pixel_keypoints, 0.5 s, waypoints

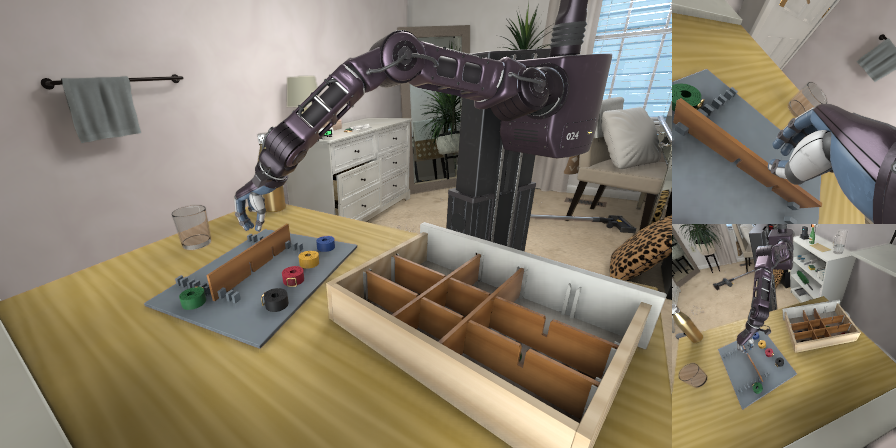R -179 3 728, 2 92 40, -88 -17 44, 12, tips 13 27 104, 20 51 105, 5 52 105, -8 34 55, -18 33 50. Base. Camera 391, -7 -92 -39

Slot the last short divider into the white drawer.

R410457528424536527410531530t500500500i500500500m500500499r500500501l500500500 B500500500
